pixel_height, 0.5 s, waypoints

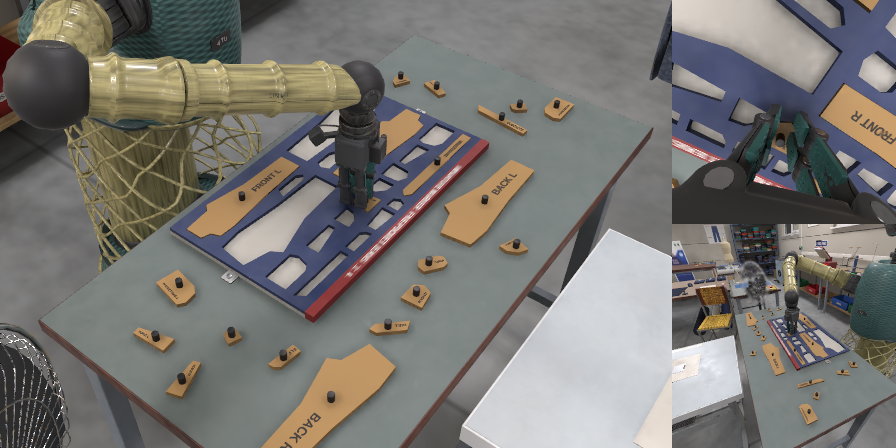R 32 969 1054, 0 100 0, 40 0 92, 20. Base. Camera 996, 0 71 71, 100 1 0

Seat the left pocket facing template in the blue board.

R360181055500502500512 B500500500
